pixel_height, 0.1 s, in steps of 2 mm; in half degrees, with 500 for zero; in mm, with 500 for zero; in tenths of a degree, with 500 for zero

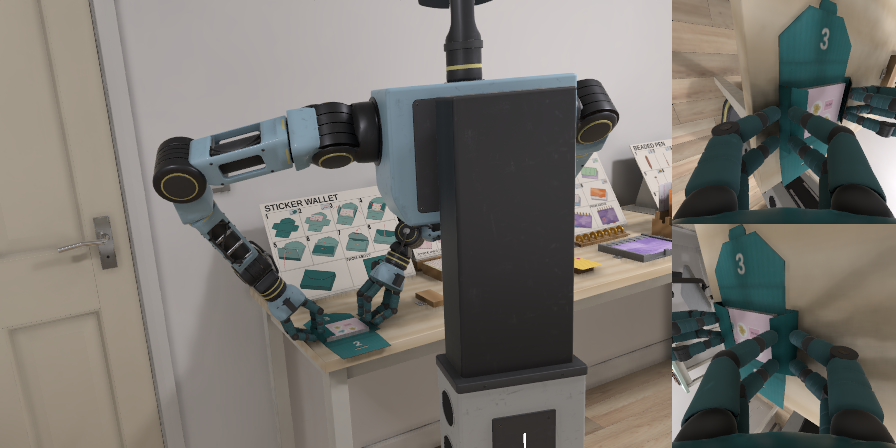R 41 526 1279, -52 82 -23, 75 57 34, 11, tips 19 -14 132, 19 14 132, -19 14 131, -19 -14 132. L -97 527 1216, 52 82 23, 75 -57 34, 7, tips 19 11 131, 19 -11 131, -19 -12 131, -19 12 131. Base. Camera 1350, -2 22 97, 100 8 0

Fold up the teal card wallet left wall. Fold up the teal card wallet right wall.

R366313414499500501489t500507497i500492497m500491497r500507497 L314327413500500499501t500500500i500500500m500500500r500499501 B500500500
